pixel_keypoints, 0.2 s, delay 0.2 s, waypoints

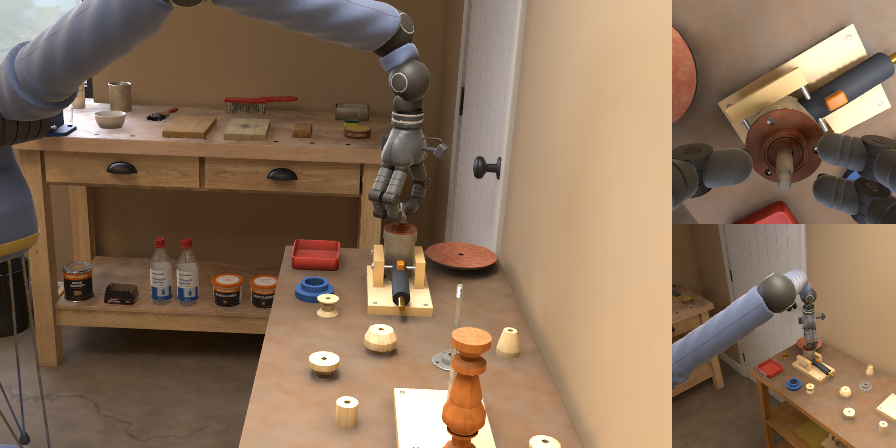R 128 -15 1588, -3 95 32, -57 25 -78, 41, tips 0 -32 158, 15 31 160, -15 31 160. Base. Camera 1504, 4 -95 -32

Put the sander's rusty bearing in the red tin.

R568413505572496506555508503t500500501i500500500m500500500 B500500500
